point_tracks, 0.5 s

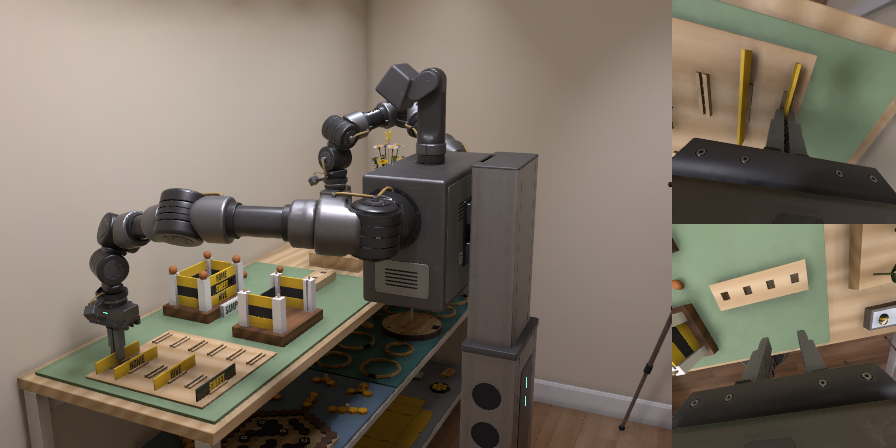R 1 14 2074, 2 97 25, 46 -23 86, 37. L -496 293 1626, 1 97 26, -89 -11 45, 3. Base. Camera 727, -2 -97 -25
0: (334.6, 187.2, 2.043)
1: (330.7, 230.1, 2.049)
2: (339.8, 225.3, 2.099)
10: (112.0, 302.5, 1.595)
11: (113.2, 350.9, 1.632)
12: (120.7, 352.8, 1.621)
base: (0.000, 0.000, 0.000)

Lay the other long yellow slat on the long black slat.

0: (334.7, 187.2, 2.043)
1: (330.8, 230.0, 2.049)
2: (339.9, 225.3, 2.099)
10: (127.5, 271.8, 1.604)
11: (128.9, 320.8, 1.640)
12: (135.5, 322.3, 1.631)
base: (0.000, 0.000, 0.001)
